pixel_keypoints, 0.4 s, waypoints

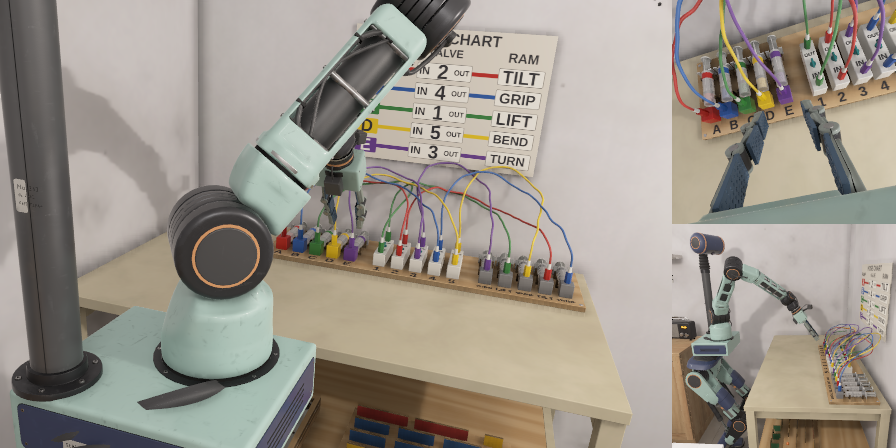R 21 -16 1222, 10 61 79, 96 16 -24, 49. Camera 1295, 7 -95 -31

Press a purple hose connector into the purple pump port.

R495406426480463434522473428
